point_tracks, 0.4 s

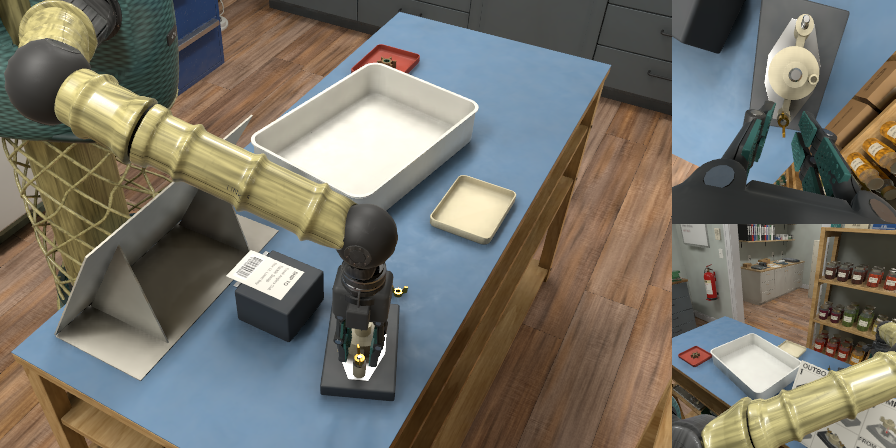R 38 187 1129, -1 74 67, 98 13 -14, 34. Base. Camera 989, 0 -75 -67
0: (361.8, 291.2, 1.049)
1: (342.3, 341.1, 1.133)
2: (376.7, 346.5, 1.125)
base: (0.000, 0.000, 0.000)

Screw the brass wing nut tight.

0: (361.1, 296.2, 1.053)
1: (342.1, 350.2, 1.131)
2: (376.2, 346.1, 1.137)
